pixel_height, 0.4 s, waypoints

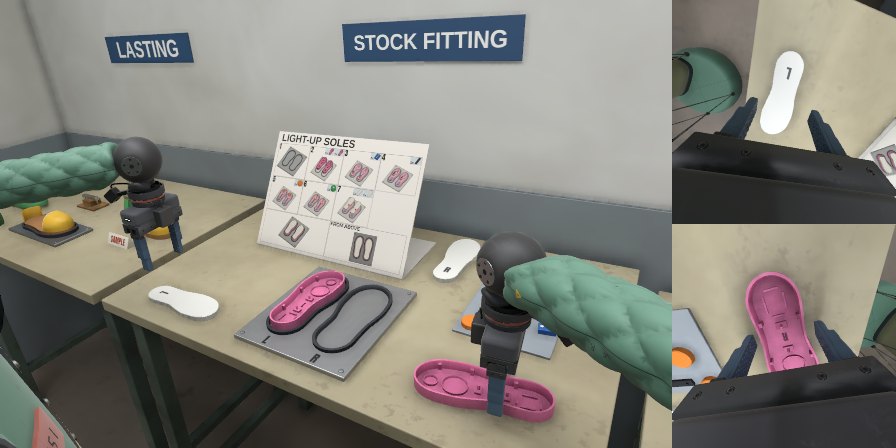R 203 545 560, 0 100 0, -45 0 -89, 81. L -400 460 898, 0 100 0, 50 0 87, 71. Base. Camera 574, -3 42 91, 100 8 0

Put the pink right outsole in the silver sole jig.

R499387023500500500470 L162254114 B500500500
